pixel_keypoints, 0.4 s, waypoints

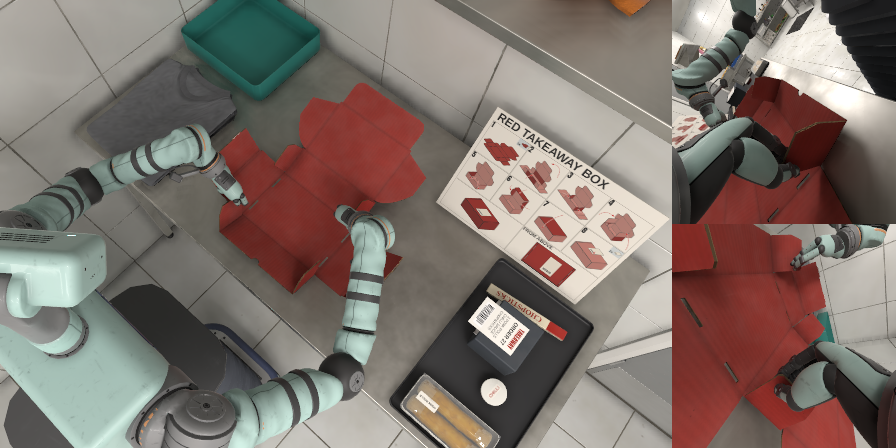R 41 -10 1224, 26 8 96, -75 -61 25, 0, tips 10 39 101, 18 48 105, 4 49 104. L -244 -57 1240, 8 31 95, -76 -60 26, 0, tips 13 -31 104, 18 -40 105, 6 -40 104. Base. Camera 1185, 1 -40 -92

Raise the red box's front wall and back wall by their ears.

R495506508513510506507503506t505517491i499484493m500492497 L401425520407454516413461516t504472486i498517491m499507496 B500500500
